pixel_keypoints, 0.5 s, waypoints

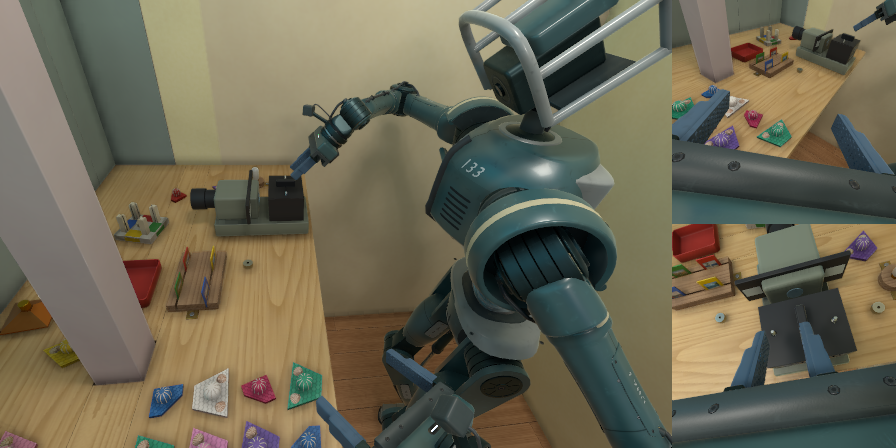R -104 -140 910, -73 60 34, -13 -60 79, 34. L 34 202 443, -64 -27 72, 77 -26 59, 110. Base. Camera 1547, 7 -80 -60

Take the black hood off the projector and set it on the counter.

R494373531462424528461409526 L607840500
